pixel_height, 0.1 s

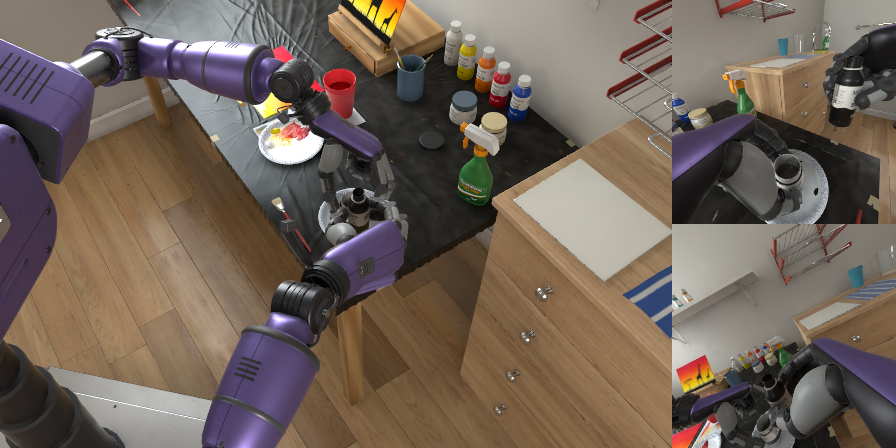R -1 1136 892, -14 47 87, 99 0 16, 39, tips 27 48 218, 41 113 219, 11 114 219, -17 75 98, -39 73 89. L -14 1298 1043, -4 86 -50, -100 0 8, 63, tips 26 -36 218, 41 -125 219, 10 -125 219, -17 -74 98, -39 -73 89. Camera 1339, -4 80 61, 100 5 0

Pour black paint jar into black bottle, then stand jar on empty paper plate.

R359212203500500500485t502524494i498487496m499490496r499500500l501500500 L353205039500500500485t501478496i499511498m500510497r500500500l501501500
